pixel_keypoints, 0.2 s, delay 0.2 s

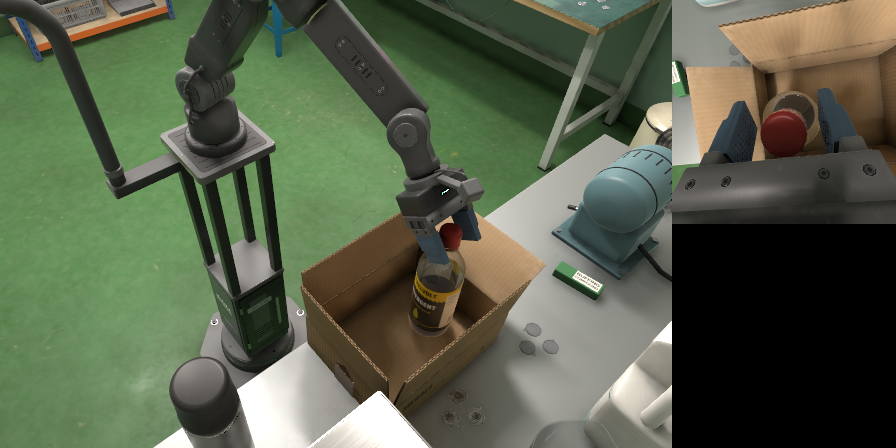R 176 30 779, 40 88 25, -77 47 -43, 61. Camera 1621, 0 -68 -74

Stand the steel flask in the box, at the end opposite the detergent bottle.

R580379471634465482583519462
